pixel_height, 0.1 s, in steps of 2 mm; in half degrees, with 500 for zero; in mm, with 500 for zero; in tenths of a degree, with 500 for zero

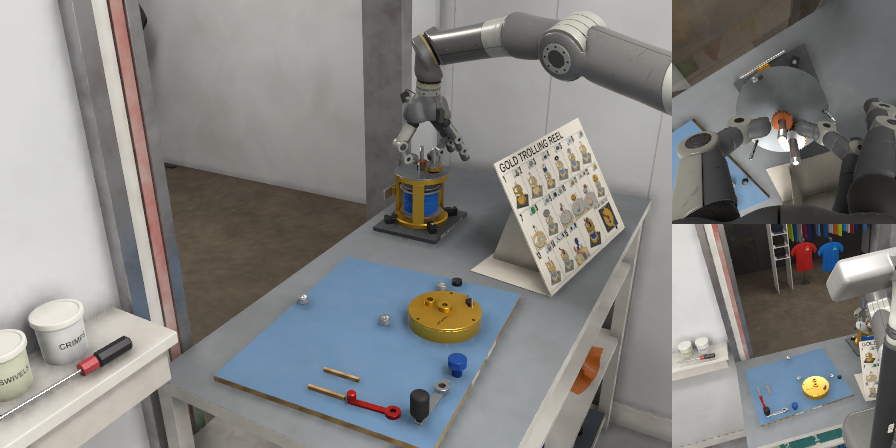R 196 544 1568, -5 99 9, 89 0 45, 29, tips 0 -28 158, 30 109 169, 0 24 160, -30 109 169. Base. Camera 1522, -2 41 91, 100 4 0

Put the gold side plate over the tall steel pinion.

R422158490500500500501t500501500i500514490m500501500r500513490 B500500500
